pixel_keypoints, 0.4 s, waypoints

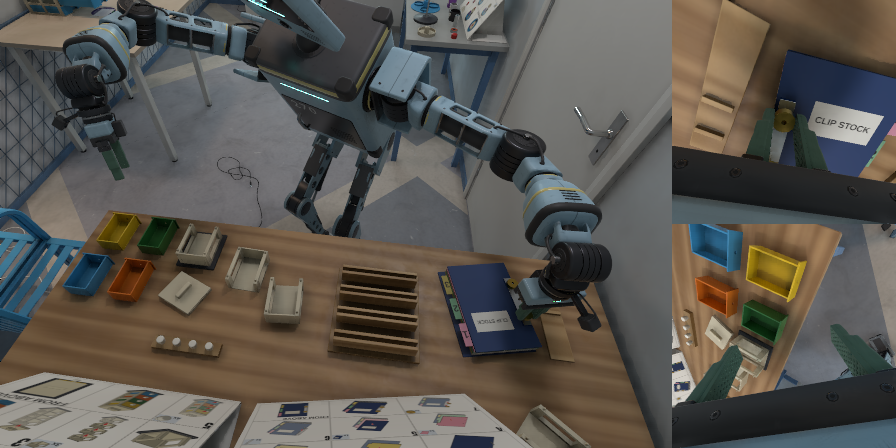R -544 -139 900, 15 87 47, -38 -39 84, 100. L 426 198 789, -1 63 78, -100 6 -7, 22. Base. Camera 1583, 2 -63 -78

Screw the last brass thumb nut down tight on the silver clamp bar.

R264346499 L716592501677634500702630501 B500500499
